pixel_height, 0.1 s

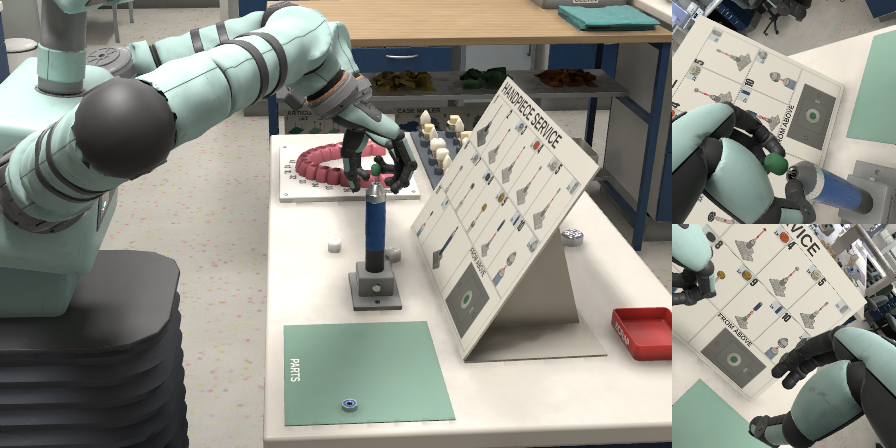R 48 417 1071, 0 100 0, 100 0 6, 36, tips 13 15 105, 20 64 105, 5 64 105. L 58 471 1204, 0 100 0, -85 0 52, 13, tips 14 -21 90, 14 -57 91, 5 -37 66. Base. Camera 642, 0 40 91, 100 0 0

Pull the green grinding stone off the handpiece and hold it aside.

R374182225t500500500i500500499m500500500 L377183171500500500499t500500500i500500500m499500501 B500500500
